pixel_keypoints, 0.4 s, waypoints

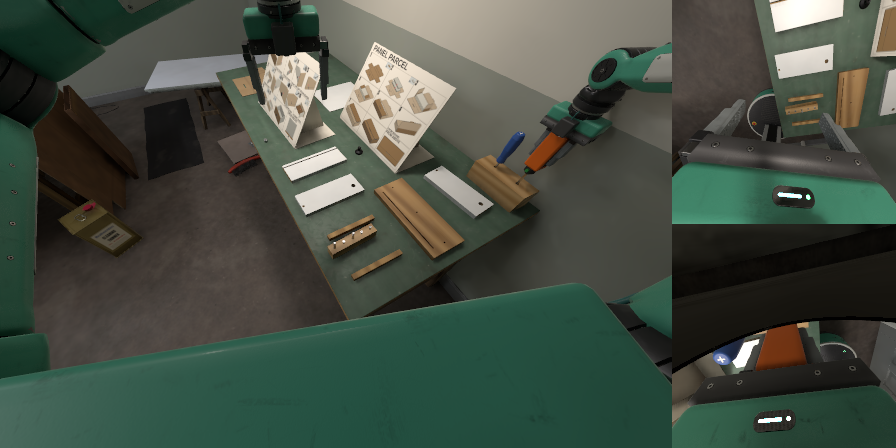R 571 -188 616, 1 57 83, 47 73 -50, 42. L -84 -254 437, 0 57 82, 99 -13 9, 110. Base. Head -9 55. Camera 580, 0 -56 -83

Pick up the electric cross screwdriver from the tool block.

R765300417710365428730382433 L443181498489301498423309499
